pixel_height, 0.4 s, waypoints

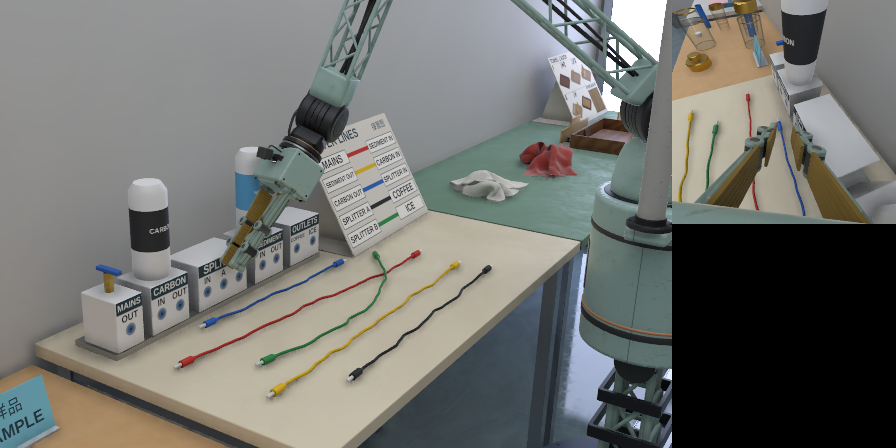R -186 626 1617, -49 76 -44, -53 14 84, 30. Camera 748, 1 32 95, 100 -2 0

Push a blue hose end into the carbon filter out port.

R228266104499489502500
